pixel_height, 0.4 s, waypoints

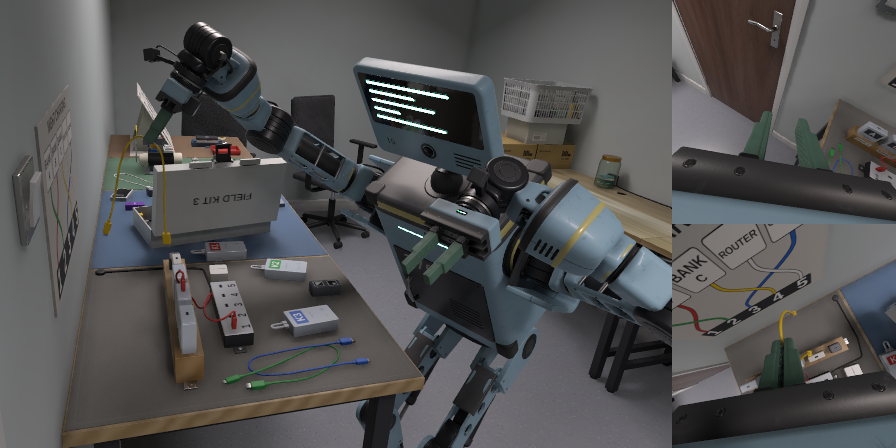R -343 243 1041, -49 86 -16, -11 12 99, 3. L 153 320 692, -64 50 -58, -67 0 74, 30. Base. Camera 630, 3 35 93, 100 -9 0

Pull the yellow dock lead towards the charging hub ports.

R151135388500500500497 L420268311500500500500 B436523447
